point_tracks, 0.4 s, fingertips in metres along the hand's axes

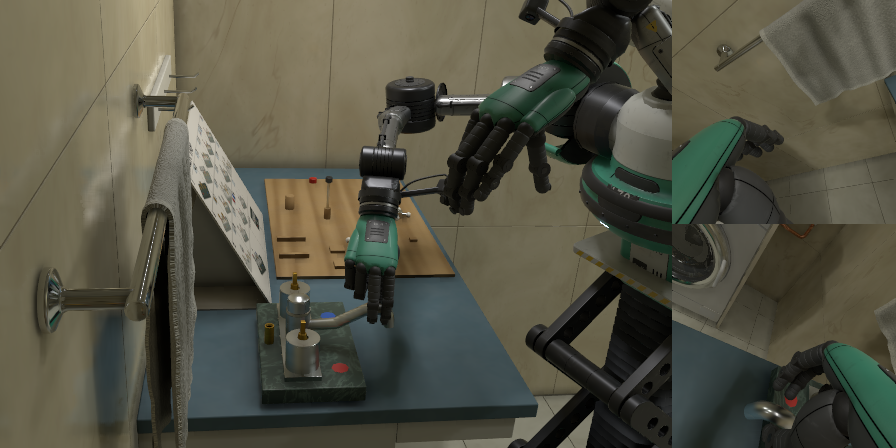R 66 127 1147, -5 91 40, -11 39 -91, 33, tips 15 23 124, 24 72 125, 6 71 126, -10 40 66, -21 39 60. L 168 -36 783, -5 92 39, 89 -14 43, 96, tips 15 12 123, 21 -106 124, 4 -106 125, -13 -107 122, -28 -104 102. Base. Camera 669, 5 -92 -39
0: (384.7, 234.6, 1.099)
1: (379.6, 297.9, 1.172)
2: (377.6, 315.3, 1.123)
3 thumb: (0.015, 0.023, 0.124)
4 index: (0.024, 0.072, 0.125)
5 middle: (0.006, 0.071, 0.126)
6 ring: (-0.010, 0.040, 0.066)
7 little: (-0.021, 0.039, 0.060)
10: (514.0, 72.7, 0.736)
11: (541.2, 181.7, 0.808)
12: (451.4, 195.0, 0.758)
13 thumb: (0.015, 0.012, 0.123)
14 index: (0.021, -0.106, 0.124)
15 middle: (0.004, -0.106, 0.125)
16 ring: (-0.013, -0.107, 0.122)
17 little: (-0.028, -0.104, 0.102)
base: (0.000, 0.000, 0.000)

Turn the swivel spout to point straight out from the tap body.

0: (384.6, 234.9, 1.099)
1: (379.2, 300.0, 1.167)
2: (377.6, 313.6, 1.128)
3 thumb: (0.015, 0.028, 0.124)
4 index: (0.024, 0.066, 0.125)
5 middle: (0.006, 0.062, 0.126)
